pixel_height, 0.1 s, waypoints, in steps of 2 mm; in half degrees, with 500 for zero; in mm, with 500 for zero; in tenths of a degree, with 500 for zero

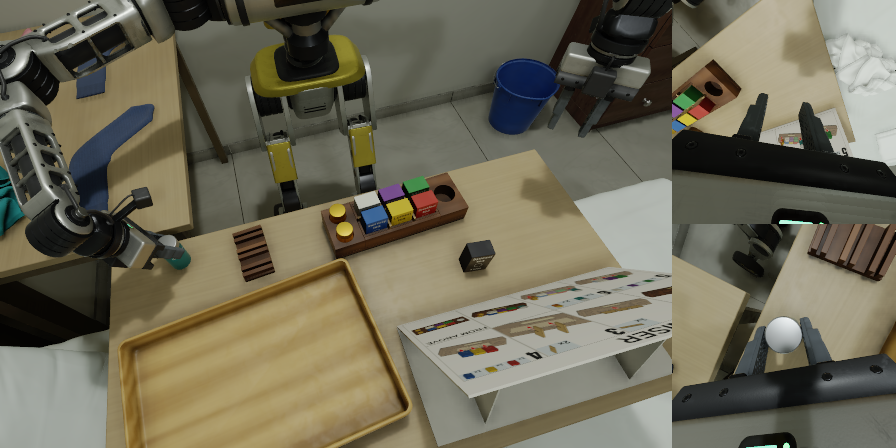R -348 626 335, 25 91 34, 81 0 -59, 39. L 376 495 483, -8 98 -16, 90 0 -44, 39. Base. Camera 1471, -4 86 51, 100 5 0

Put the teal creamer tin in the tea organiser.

R167245423500502501490 L568124488500501500500 B499500500
